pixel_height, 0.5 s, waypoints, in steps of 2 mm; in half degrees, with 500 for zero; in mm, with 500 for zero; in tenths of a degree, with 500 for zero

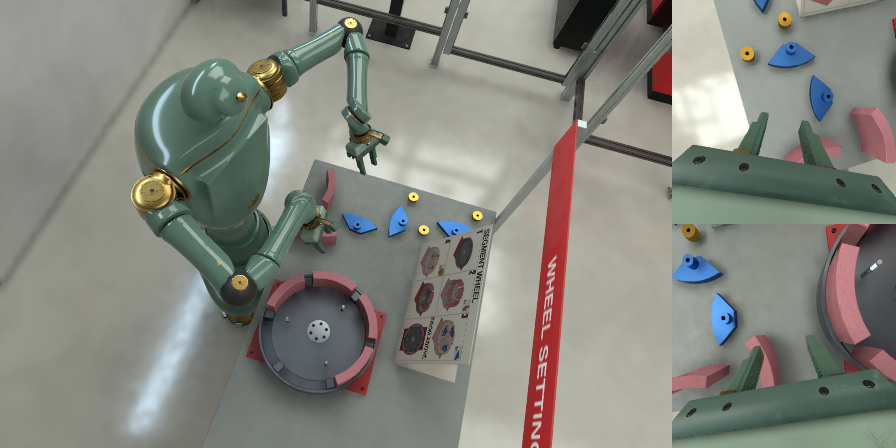R 51 1317 590, 37 93 -9, -23 0 -97, 60. L 189 1275 843, 28 93 -26, -69 1 -72, 44. Base. Camera 2307, 6 90 44, 100 -6 0

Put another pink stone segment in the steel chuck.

R310226484501497503500 L367165516 B500500500
